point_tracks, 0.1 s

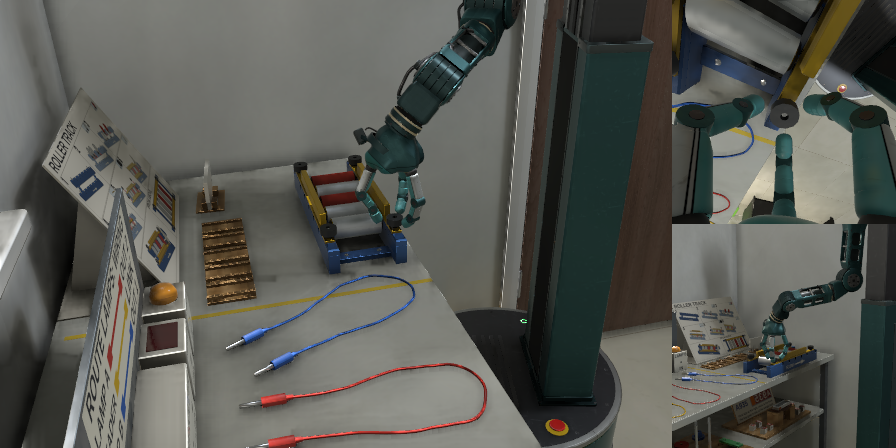R 103 -19 1155, 5 88 47, 99 -10 10, 43, tips 0 -30 152, 26 15 152, -26 15 152. Base. Camera 603, -5 -89 -46
0: (393.6, 148.7, 1.098)
1: (376.2, 214.3, 1.152)
2: (411.4, 210.6, 1.158)
3: (0.000, -0.030, 0.152)
4: (0.026, 0.015, 0.152)
5: (-0.026, 0.015, 0.152)
base: (0.000, 0.000, 0.000)

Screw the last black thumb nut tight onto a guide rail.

0: (393.1, 150.5, 1.102)
1: (381.0, 216.9, 1.150)
2: (405.7, 211.8, 1.164)
3: (0.000, -0.020, 0.152)
4: (0.018, 0.010, 0.152)
5: (-0.018, 0.010, 0.152)
